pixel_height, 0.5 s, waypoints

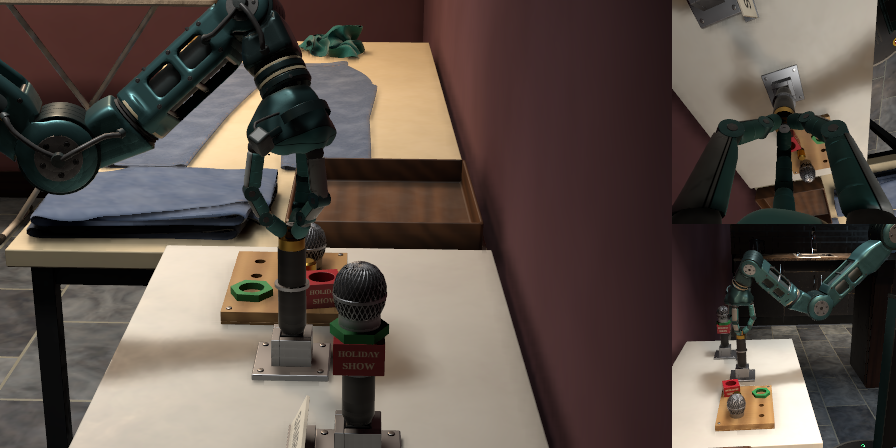R -48 426 1211, 0 100 0, -66 0 75, 9, tips 0 -12 151, 11 6 152, -11 6 152. Base. Camera 605, 0 33 94, 100 -1 0

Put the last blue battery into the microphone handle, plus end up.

R291219182500500500503t500499500i502501500m498501501 B500500500
